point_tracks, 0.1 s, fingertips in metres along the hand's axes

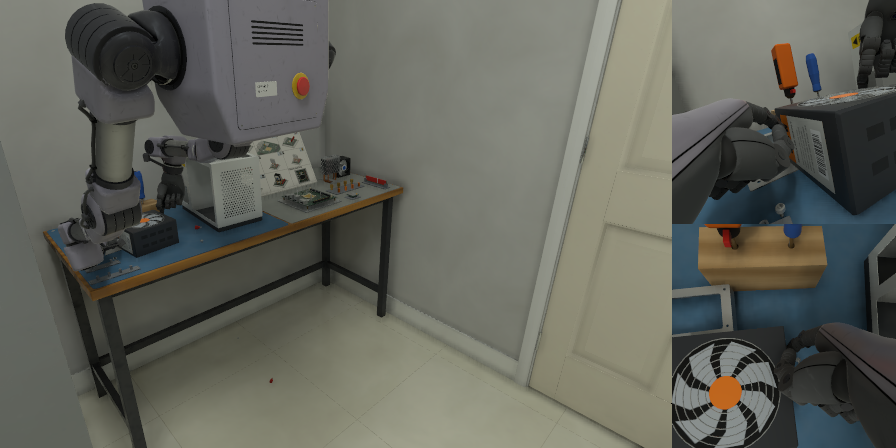R -582 -39 1387, -6 95 -32, -27 29 92, 0, tips 33 78 95, 27 111 120, 5 40 64, -11 38 58, -27 36 55. L -686 77 1296, 7 42 91, 55 74 -38, 0, tips 33 -78 95, 27 -111 121, 5 -40 64, -11 -38 59, -27 -36 54. Base. Camera 1353, 1 -92 -38
0: (168.0, 178.6, 1.426)
1: (161.0, 210.3, 1.378)
2: (161.7, 212.2, 1.397)
3 thumb: (0.033, 0.078, 0.095)
4 index: (0.027, 0.111, 0.120)
5 middle: (0.005, 0.040, 0.064)
6 ring: (-0.011, 0.038, 0.058)
7 little: (-0.027, 0.036, 0.055)
10: (93.0, 232.4, 1.187)
11: (116.9, 250.1, 1.292)
12: (114.7, 245.2, 1.300)
13 thumb: (0.033, -0.078, 0.095)
14 index: (0.027, -0.111, 0.121)
15 middle: (0.005, -0.040, 0.064)
16 ring: (-0.011, -0.038, 0.059)
17 little: (-0.027, -0.036, 0.054)
base: (0.000, 0.000, 0.000)

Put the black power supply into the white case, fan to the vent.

0: (166.9, 178.9, 1.423)
1: (159.8, 210.6, 1.375)
2: (160.4, 212.5, 1.394)
4 index: (0.026, 0.110, 0.122)
7 little: (-0.027, 0.035, 0.055)
10: (94.8, 231.7, 1.191)
11: (118.6, 249.5, 1.296)
12: (116.5, 244.7, 1.304)
13 thumb: (0.033, -0.078, 0.094)
14 index: (0.027, -0.109, 0.122)
15 middle: (0.005, -0.040, 0.065)
16 ring: (-0.011, -0.037, 0.059)
17 little: (-0.027, -0.036, 0.055)
